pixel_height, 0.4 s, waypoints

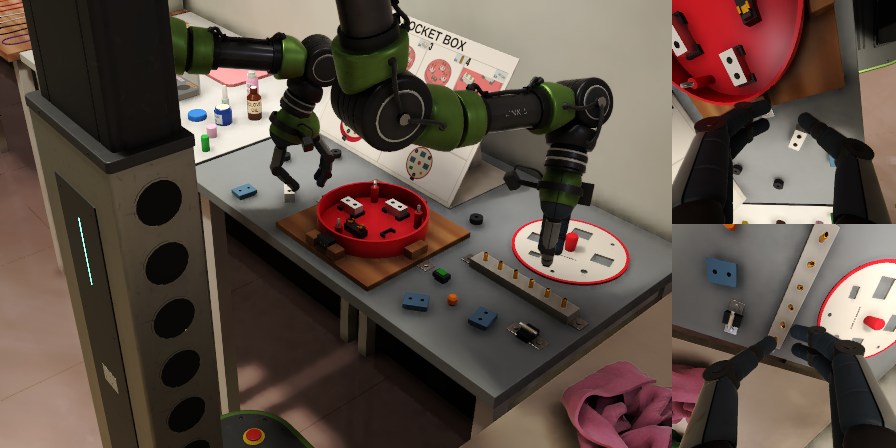R 339 728 1039, 2 100 7, 35 -7 93, 15, tips 0 -17 146, 12 15 146, -12 15 146. L -50 762 1315, 18 98 4, -95 18 -26, 30, tips 0 24 145, 12 -23 147, -12 -23 147. Base. Camera 836, 0 55 84, 100 -1 0

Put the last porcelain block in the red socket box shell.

R548250108500500500499t500500499i500500500m500500500 L288175050499522513501t500500500i500500500m500500500
